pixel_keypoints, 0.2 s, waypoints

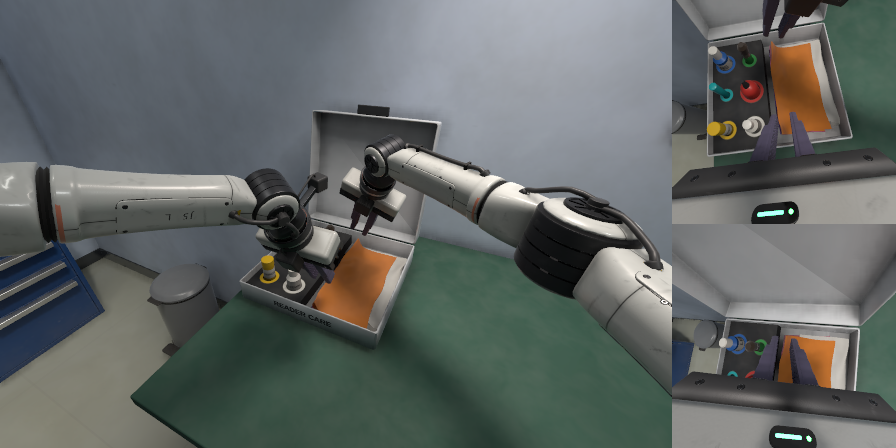R 61 6 743, -10 48 87, 85 49 -17, 22. L -29 99 593, 21 51 84, 90 23 -37, 22. Base. Head -10 32. Camera 502, 0 -85 -53

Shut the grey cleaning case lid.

R533455489516490491531503491 L465525485493570488475561489 B500500500
